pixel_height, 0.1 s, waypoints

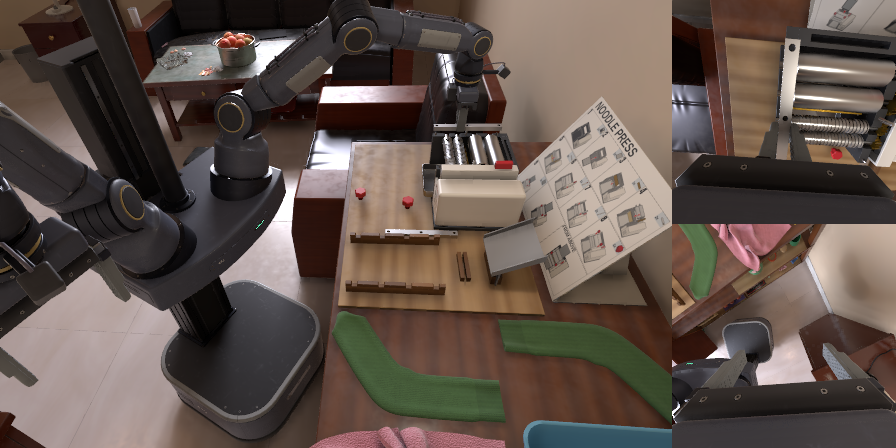R -316 392 256, 0 100 0, -52 0 -86, 110. L 301 619 1012, 0 100 0, -10 0 -99, 15. Base. Camera 786, -4 69 72, 100 6 0

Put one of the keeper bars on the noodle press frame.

R074329394500500500500 L459127155500499500491 B500500499
